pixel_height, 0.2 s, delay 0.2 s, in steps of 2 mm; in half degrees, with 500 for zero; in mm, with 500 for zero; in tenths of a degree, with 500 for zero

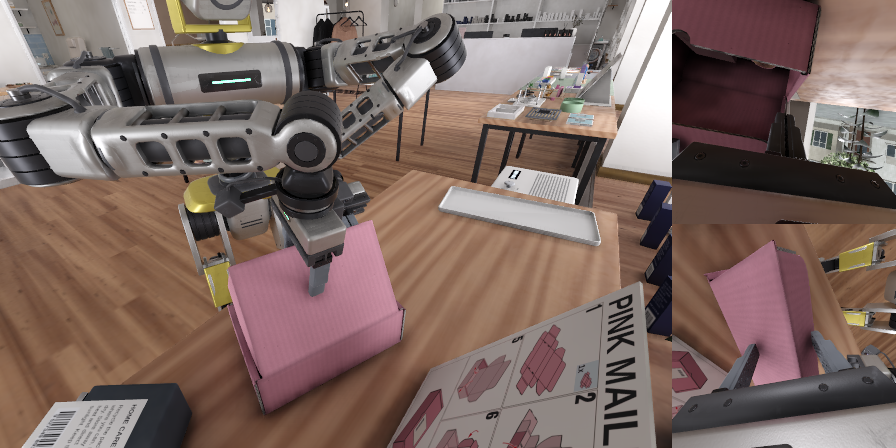R -55 280 346, -13 96 23, -48 -27 83, 73. L 34 320 440, 41 52 -75, 88 -1 48, 1. Base. Camera 1231, -1 52 85, 100 3 0

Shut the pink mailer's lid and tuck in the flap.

R302267473499500500490 L359246456499500501514 B500500500
